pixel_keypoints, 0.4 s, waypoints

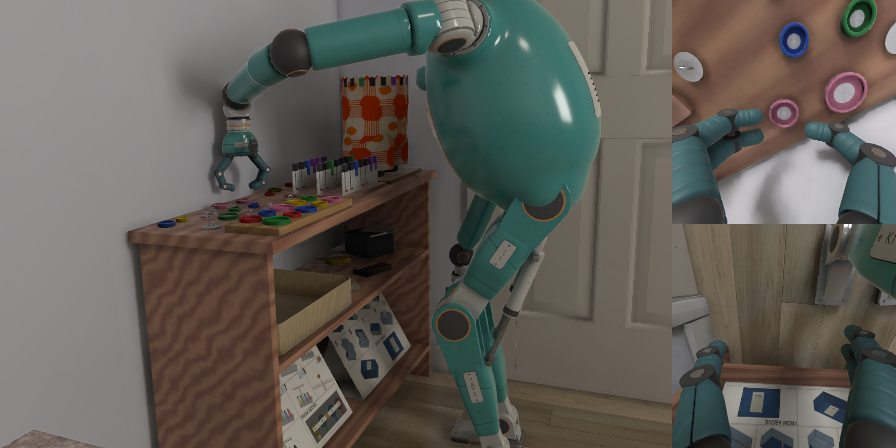R 378 321 1978, 3 98 20, -30 20 -93, 126, tips 0 -75 146, 12 74 147, -12 74 147. L -233 -84 1636, 3 98 20, -87 13 -48, 41, tips 0 30 129, 12 -28 130, -12 -28 130. Base. Camera 995, -3 -98 -20

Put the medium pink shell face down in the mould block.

R623600500i500500500m500500500 L405393503394466502420462504t500500500i500499500m500499500 B500500500
